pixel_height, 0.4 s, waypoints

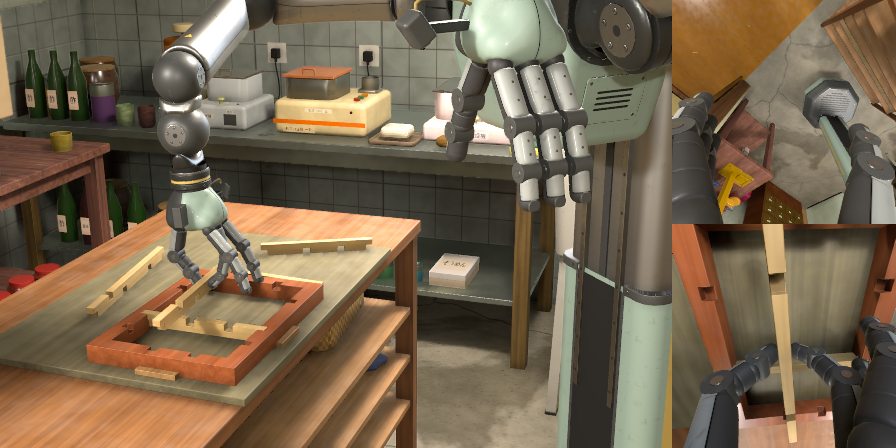R -215 544 1408, 7 100 -2, 95 -8 -32, 7, tips 0 -13 144, 23 78 145, 0 12 146, -23 78 145. L 131 205 775, 0 100 0, -39 0 92, 126, tips 0 76 145, 23 -74 147, 0 -74 147, -23 -74 147. Base. Camera 628, -1 31 95, 100 2 0

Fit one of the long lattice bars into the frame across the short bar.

R203288072499504501493t500517492i500500500m500473486r500500500 L502162424 B500500500
